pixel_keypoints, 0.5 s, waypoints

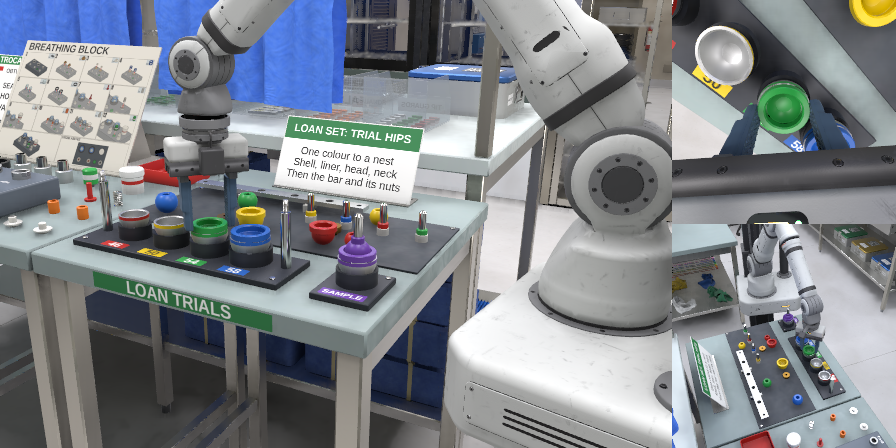R -185 -7 950, -2 95 32, 92 -11 37, 50. Camera 359, 2 -95 -32

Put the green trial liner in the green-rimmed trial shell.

R370371500345496497402487503
